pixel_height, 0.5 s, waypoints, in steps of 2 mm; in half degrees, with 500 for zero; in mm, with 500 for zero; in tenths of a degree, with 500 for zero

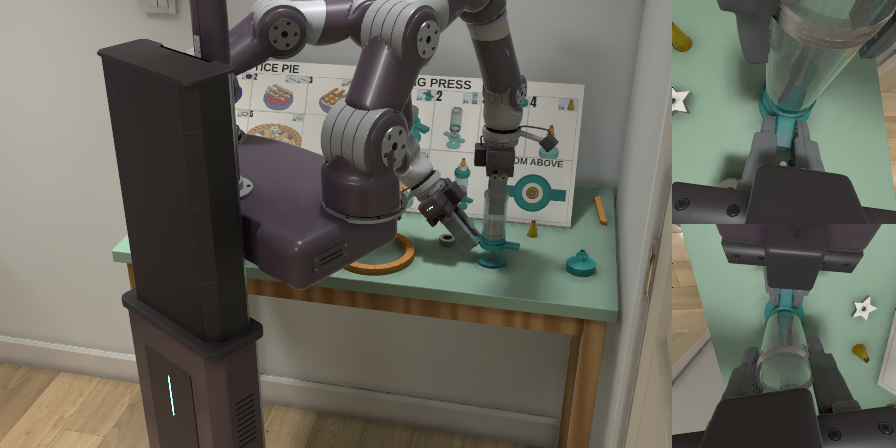R 288 749 1487, -1 100 -1, 12 1 99, 44. L 248 838 1502, 62 74 -25, -37 0 -93, 17. Base. Camera 1679, -1 47 88, 100 2 0

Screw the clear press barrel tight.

R495201465499595499497 L470238421500500500483 B500500500
